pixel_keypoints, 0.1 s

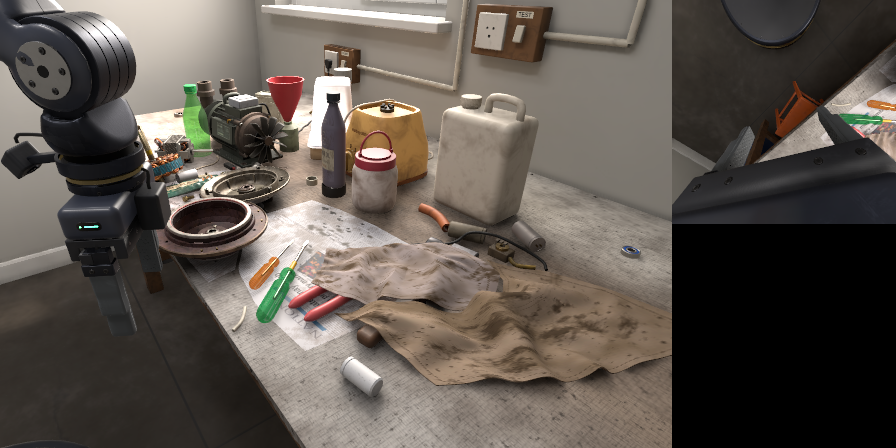R -205 68 451, 0 87 49, -11 -49 87, 93. Base. Camera 461, 0 -87 -49

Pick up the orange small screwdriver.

R308432607303619614355538578 B500500500
